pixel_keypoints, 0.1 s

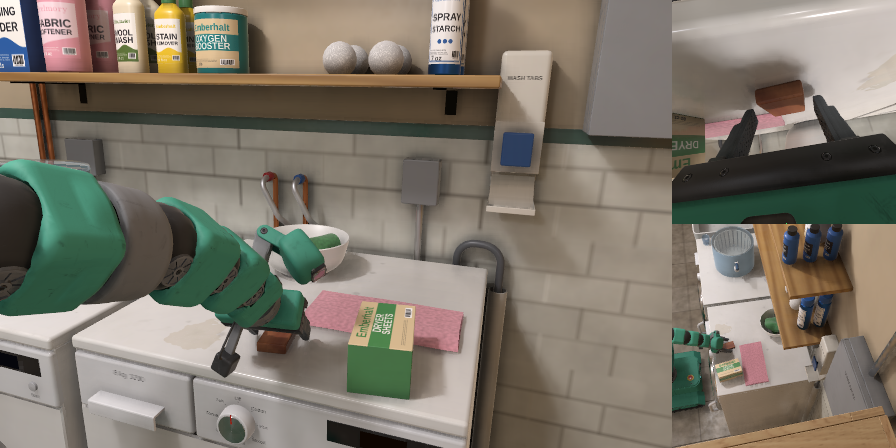R -86 159 738, 14 47 87, -98 -6 19, 70. Camera 374, 2 -96 -27

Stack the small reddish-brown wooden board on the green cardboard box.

R421618499468660501417651498
